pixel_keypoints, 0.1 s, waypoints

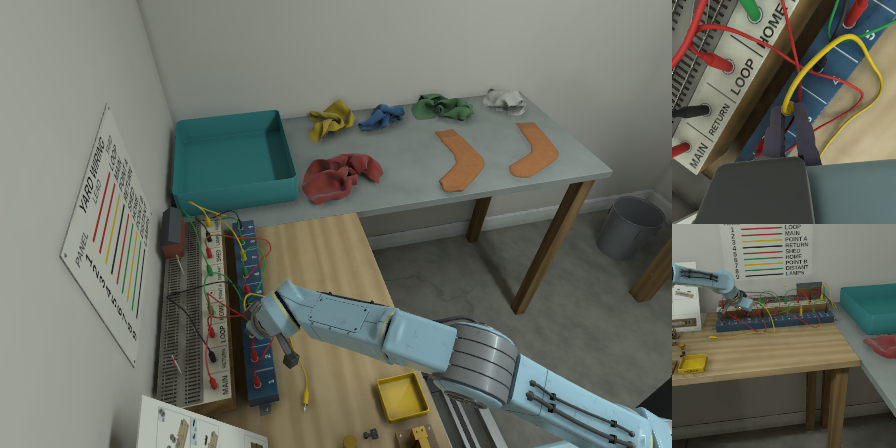R -180 224 910, -50 38 78, 53 -58 62, 10. Base. Camera 865, 0 -72 -69

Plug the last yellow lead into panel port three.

R436641506413663509419653502 B500501500
